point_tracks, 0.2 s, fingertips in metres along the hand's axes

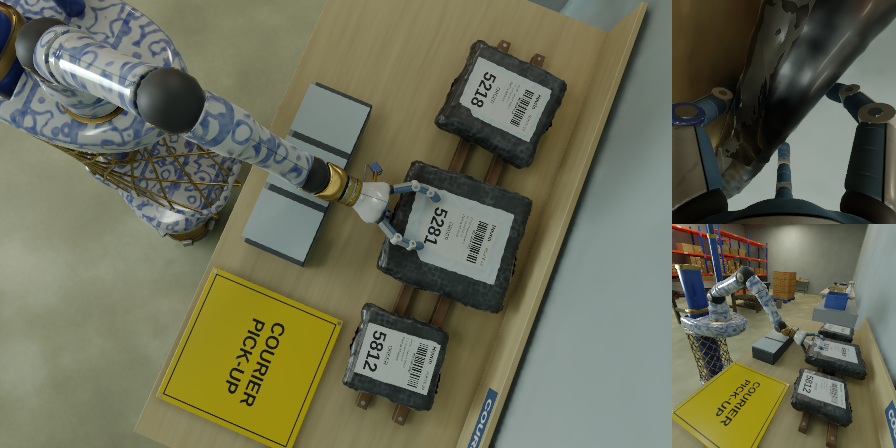R 174 -5 1058, 89 37 25, 28 -2 -96, 102, tips 0 -60 146, 51 29 147, -51 29 147. Base. Camera 1962, 1 -12 -99
0: (367.7, 198.7, 1.028)
1: (405.9, 221.2, 1.117)
2: (431.5, 219.7, 0.999)
3 thumb: (0.000, -0.060, 0.146)
4 index: (0.051, 0.029, 0.147)
5 middle: (-0.051, 0.029, 0.147)
base: (0.000, 0.000, 0.000)

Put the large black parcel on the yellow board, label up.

0: (373.6, 200.6, 1.027)
1: (412.5, 222.9, 1.111)
2: (436.4, 221.6, 1.003)
3 thumb: (0.000, -0.055, 0.146)
4 index: (0.043, 0.025, 0.146)
5 middle: (-0.043, 0.024, 0.146)
